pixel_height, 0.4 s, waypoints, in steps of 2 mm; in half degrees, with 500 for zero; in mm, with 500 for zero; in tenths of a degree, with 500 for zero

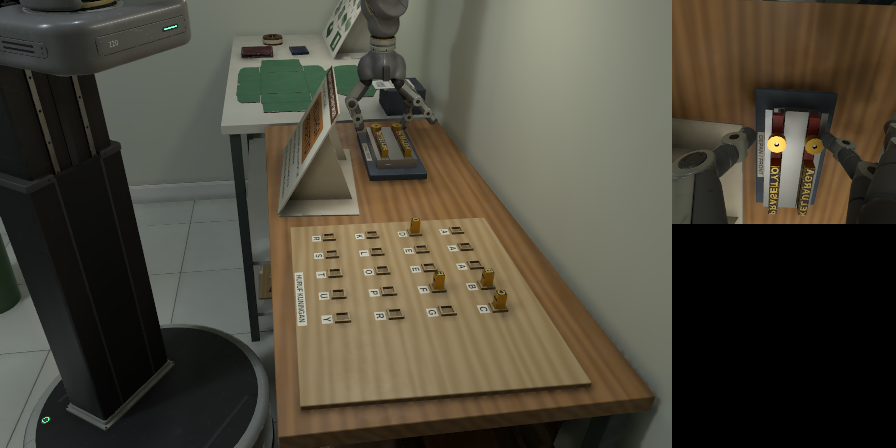R 109 484 1262, 1 100 1, 99 -1 10, 86, tips 0 -50 176, 30 124 157, 0 59 178, -30 125 157. Base. Camera 1372, 0 53 85, 100 0 0

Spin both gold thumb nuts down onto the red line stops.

R392121443499502501489t500500500i500499501m500488500r500500500 B500500498
